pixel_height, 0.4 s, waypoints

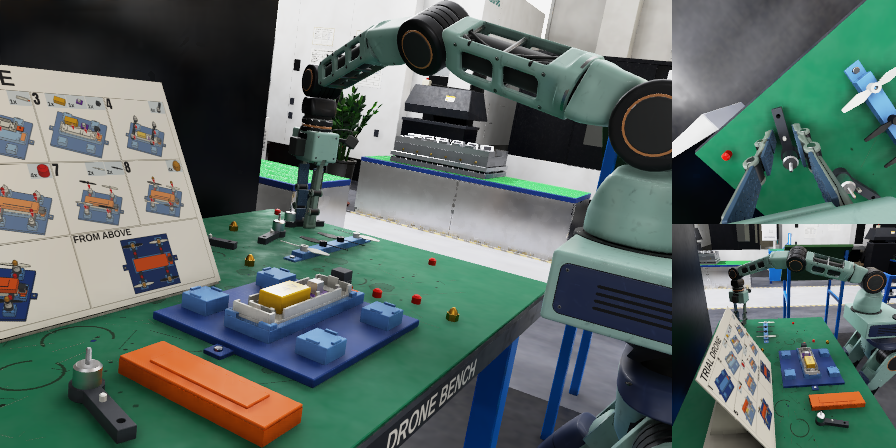R -30 266 1287, 0 100 0, 54 0 -84, 31. Base. Camera 287, 3 21 98, 99 -13 0

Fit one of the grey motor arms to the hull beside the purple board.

R304215021500500500476 B500500500
